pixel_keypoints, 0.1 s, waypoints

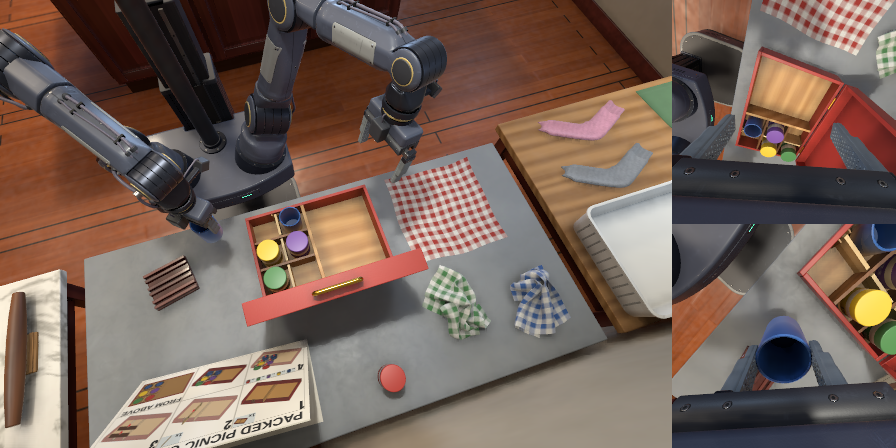R -320 -1 815, 1 38 93, 92 35 -16, 56. L 94 -145 726, -16 48 86, 54 78 -33, 110. Base. Camera 1730, -2 -38 -93

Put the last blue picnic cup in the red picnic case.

R379453510384479508409493509 L560335500560431500525367500 B500500500
